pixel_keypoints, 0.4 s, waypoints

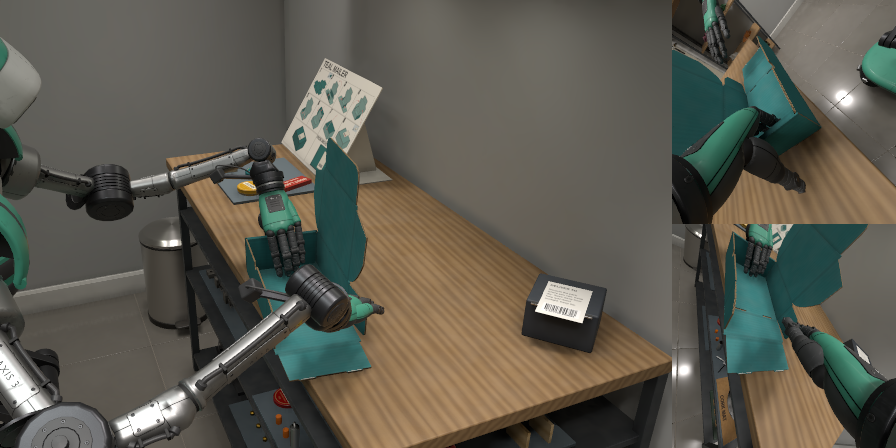R -2 198 1035, 4 85 53, 29 -52 80, 29, tips 57 103 75, 26 141 100, 4 152 103, -17 143 99, -40 122 86. L -124 70 1403, 6 86 50, -30 -46 83, 93, tips 15 7 124, 21 -98 127, 4 -103 126, -12 -102 122, -28 -101 104. Base. Camera 1452, 1 -91 -42

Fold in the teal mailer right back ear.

R521641529518742531527706532t499500500i501503496m500501499r500501499l500500499 L435484502434535505447580503t500501500i501492496m499490499r500500500l500499500 B500500500
